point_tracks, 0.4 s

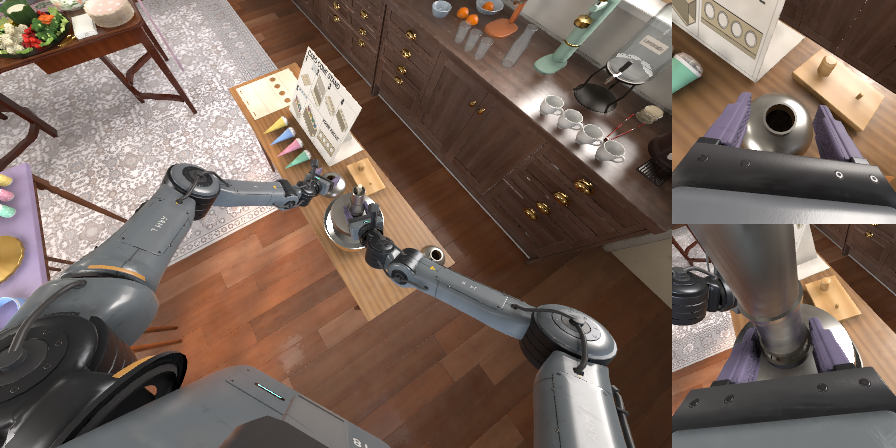R 65 -51 760, -23 -59 77, 96 -25 10, 57. L -31 -199 950, 39 -46 80, 88 45 -17, 74. Head 25 69. Camera 1697, 0 -36 -93
0: (367.1, 230.1, 0.667)
1: (343.6, 210.5, 0.756)
2: (365.9, 204.8, 0.763)
10: (313.9, 184.3, 0.855)
11: (337.4, 179.5, 0.942)
12: (317.6, 170.2, 0.958)
head: (0.434, 1.200)

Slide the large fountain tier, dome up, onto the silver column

0: (366.7, 231.2, 0.676)
1: (344.9, 211.4, 0.765)
2: (364.2, 206.4, 0.771)
10: (314.0, 184.3, 0.855)
11: (337.5, 179.4, 0.942)
12: (317.6, 170.1, 0.958)
